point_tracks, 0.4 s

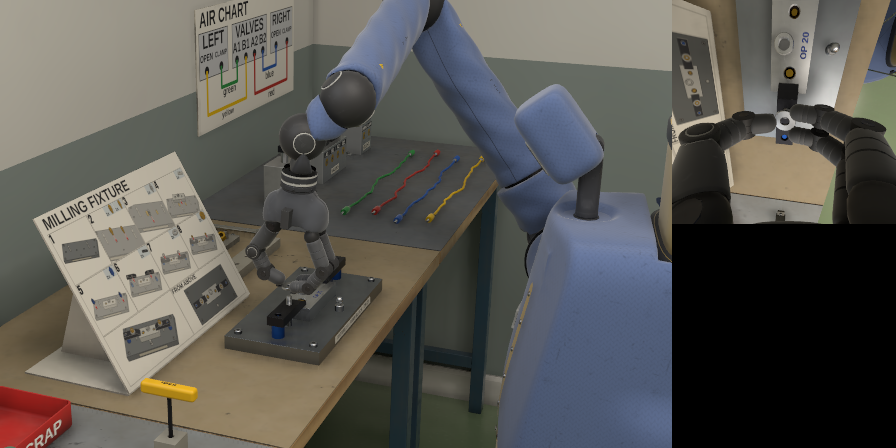R -79 105 1733, -10 93 36, 93 21 -29, 14, tips 0 -21 159, 15 16 160, -15 17 160. Base. Camera 766, 2 -94 -33
0: (294.3, 219.4, 1.690)
1: (278.9, 282.9, 1.738)
2: (297.6, 287.6, 1.729)
3: (0.000, -0.021, 0.159)
4: (0.015, 0.016, 0.160)
5: (-0.015, 0.017, 0.160)
base: (0.000, 0.000, 0.000)

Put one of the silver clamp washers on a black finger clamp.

0: (294.0, 222.5, 1.691)
1: (282.5, 287.2, 1.737)
2: (293.4, 289.9, 1.731)
3: (0.000, -0.019, 0.158)
4: (0.015, 0.014, 0.159)
5: (-0.015, 0.014, 0.159)
